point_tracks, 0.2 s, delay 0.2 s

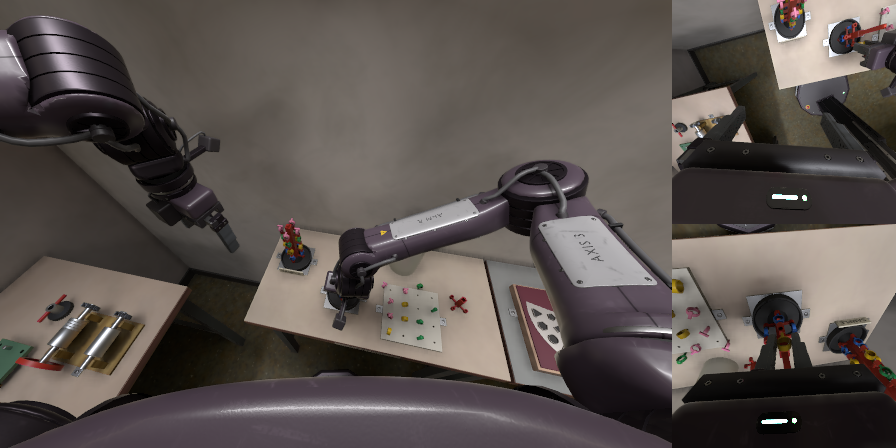R 20 191 652, -8 37 93, -98 -21 1, 21. L -246 17 437, 0 62 78, 87 38 -30, 110. Base. Camera 757, 0 -62 -78
0: (347.3, 283.6, 0.541)
1: (348.9, 290.1, 0.652)
2: (335.1, 287.1, 0.652)
10: (174.4, 185.2, 0.343)
11: (233.3, 245.4, 0.417)
12: (186.1, 219.2, 0.456)
base: (0.000, 0.000, 0.000)

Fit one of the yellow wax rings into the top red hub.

0: (347.7, 284.0, 0.546)
1: (348.8, 290.4, 0.657)
2: (335.3, 287.5, 0.657)
10: (174.5, 185.2, 0.343)
11: (233.3, 245.5, 0.417)
12: (186.1, 219.1, 0.456)
